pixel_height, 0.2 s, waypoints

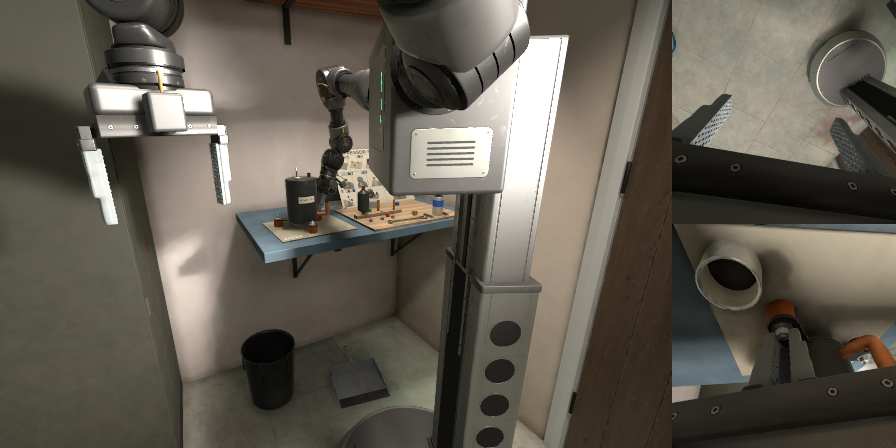R -85 299 1249, -33 89 -31, 69 0 -72, 13. L -191 73 352, 0 100 1, 74 0 68, 110. Base. Camera 356, -1 28 96, 100 3 0

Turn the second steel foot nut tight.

R316207057500551500487 L171201283 B500500500
